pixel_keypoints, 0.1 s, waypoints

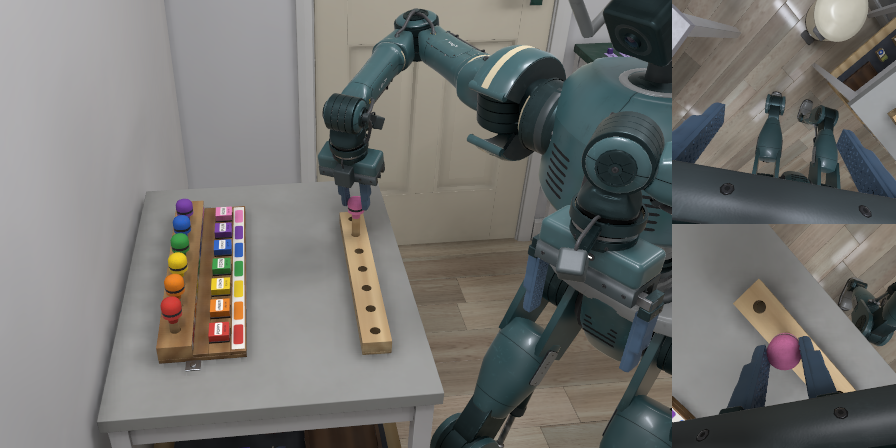R 38 -45 1357, 11 68 73, 92 21 -33, 30. L 259 109 759, 0 83 55, -64 -43 64, 110. Base. Camera 819, 0 -83 -55

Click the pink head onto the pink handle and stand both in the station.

R501368489498438489518444491 L764513500 B500500500
